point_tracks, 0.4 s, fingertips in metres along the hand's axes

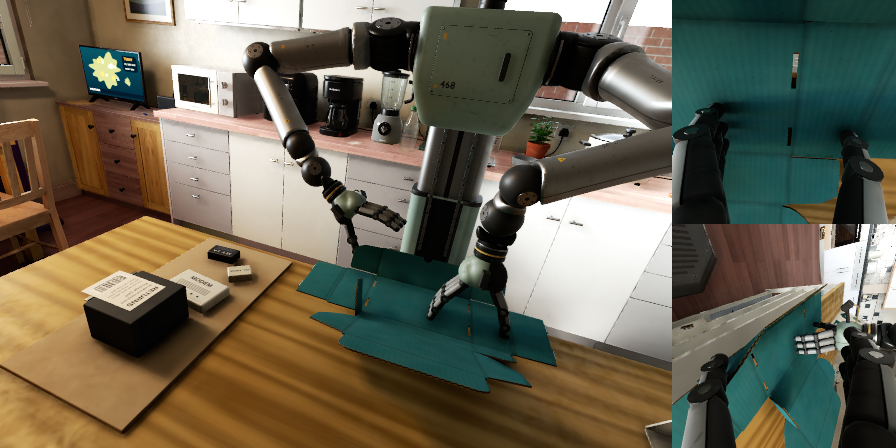R 104 40 871, 66 75 -9, 58 -58 -58, 126, tips 0 -76 145, 23 74 147, 0 74 147, -23 74 147. L 281 204 742, -17 94 31, 93 26 -28, 126, tips 0 76 145, 23 -74 147, 0 -73 147, -23 -74 147. Base. Camera 1313, 9 -90 -43
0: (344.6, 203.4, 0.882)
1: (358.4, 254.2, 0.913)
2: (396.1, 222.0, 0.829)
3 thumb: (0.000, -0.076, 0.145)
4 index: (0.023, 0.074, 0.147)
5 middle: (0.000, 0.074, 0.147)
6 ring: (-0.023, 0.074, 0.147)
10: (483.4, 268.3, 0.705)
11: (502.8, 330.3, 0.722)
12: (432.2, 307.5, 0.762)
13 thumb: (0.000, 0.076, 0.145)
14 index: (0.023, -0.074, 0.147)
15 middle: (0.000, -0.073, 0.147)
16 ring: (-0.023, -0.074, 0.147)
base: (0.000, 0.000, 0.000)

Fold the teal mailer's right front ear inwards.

0: (358.7, 203.7, 0.824)
1: (374.7, 257.9, 0.853)
2: (415.5, 221.7, 0.770)
3 thumb: (0.000, -0.075, 0.145)
4 index: (0.023, 0.073, 0.147)
5 middle: (0.000, 0.073, 0.147)
6 ring: (-0.023, 0.073, 0.147)
10: (482.1, 271.9, 0.712)
11: (499.7, 332.5, 0.729)
12: (434.4, 311.7, 0.768)
13 thumb: (0.000, 0.062, 0.150)
14 index: (0.023, -0.052, 0.153)
15 middle: (0.000, -0.074, 0.147)
